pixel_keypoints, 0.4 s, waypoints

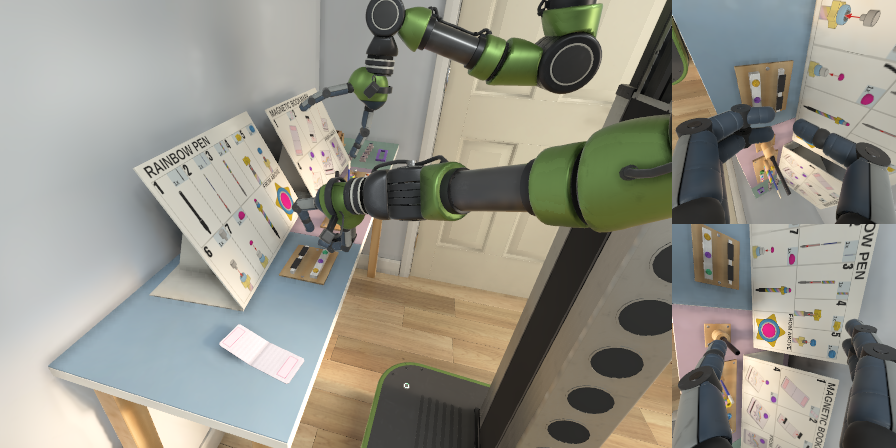R -10 -208 740, -70 66 29, -72 -60 -35, 126, tips 0 -75 146, 12 74 147, -12 74 147. L -40 22 662, -43 48 77, -81 -57 -10, 18, tips 0 18 130, 12 -17 130, -12 -17 130. Base. Camera 463, 4 -86 -50

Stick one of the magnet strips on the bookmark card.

R534293501 L506467501470506500488524501t500500500i500500500m500500500 B569462535
